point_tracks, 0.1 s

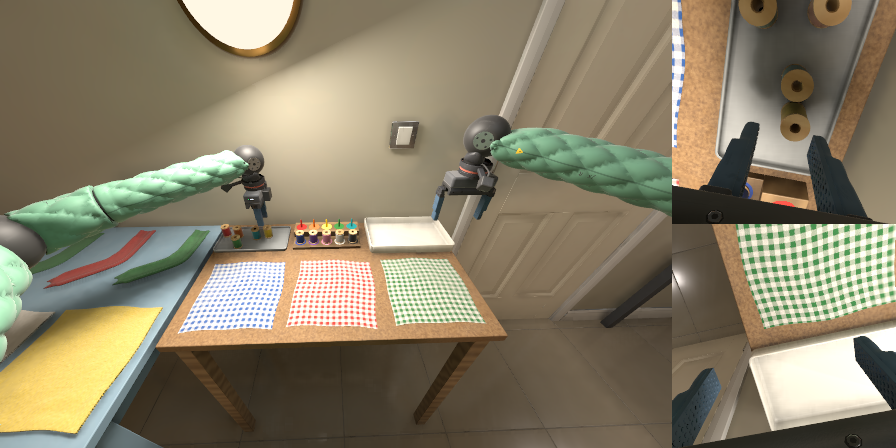R 335 -25 621, 0 81 58, -100 2 -3, 110. L -258 -20 785, 0 81 58, -3 -58 81, 41. Base. Camera 536, 0 -81 -58
0: (471.0, 173.0, 0.551)
1: (478.7, 213.3, 0.623)
2: (432.6, 214.3, 0.619)
10: (254.1, 186.3, 0.715)
11: (263.4, 212.6, 0.810)
12: (259.2, 222.4, 0.761)
base: (0.000, 0.000, 0.000)

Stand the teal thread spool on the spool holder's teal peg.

0: (471.1, 172.9, 0.551)
1: (478.7, 213.3, 0.623)
2: (432.6, 214.3, 0.619)
10: (247.8, 188.1, 0.721)
11: (257.8, 214.0, 0.816)
12: (253.3, 223.8, 0.766)
